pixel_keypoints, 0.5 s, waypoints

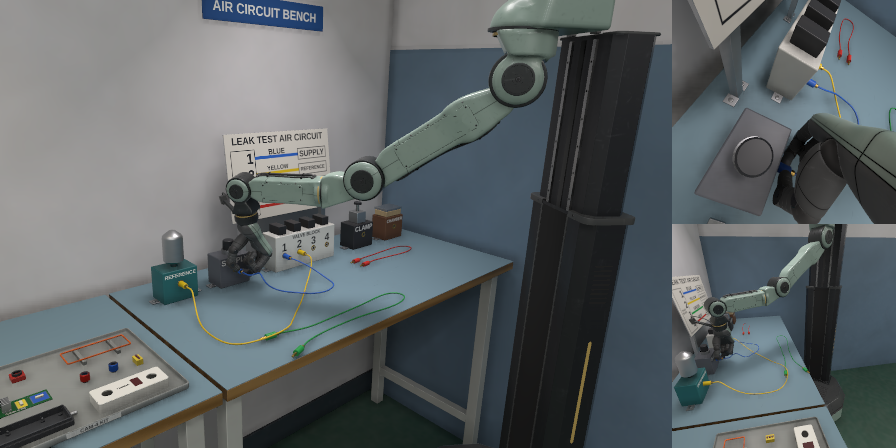R -277 145 1465, -45 89 1, 71 35 60, 0, tips 20 41 127, 25 66 131, 8 54 76, -13 52 68. Base. Camera 1413, 3 -96 -28

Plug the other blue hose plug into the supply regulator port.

R418514505397568507401570503t506527483i506471478m500499501r500500500 B500500500
